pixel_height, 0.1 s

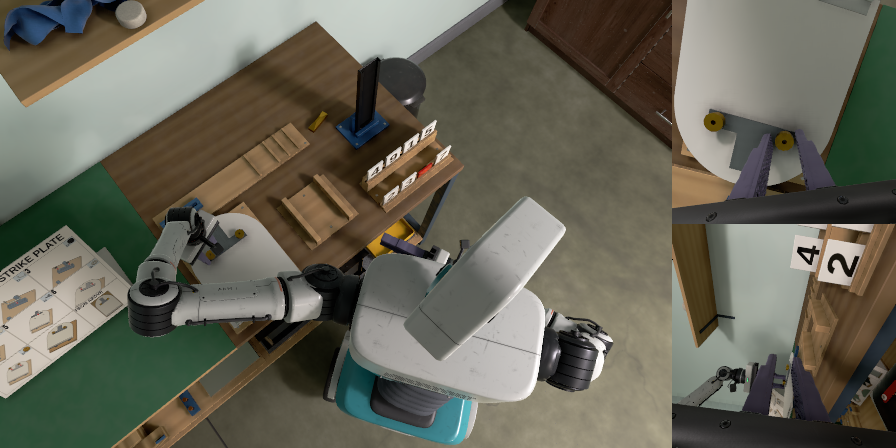R 126 1286 439, -89 -1 46, 0 100 1, 22. L -358 1314 410, 0 100 0, -45 0 -89, 33. Base. Camera 1388, -1 94 35, 100 1 0

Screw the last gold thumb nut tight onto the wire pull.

R385239102 L209253073500451500500 B500500500
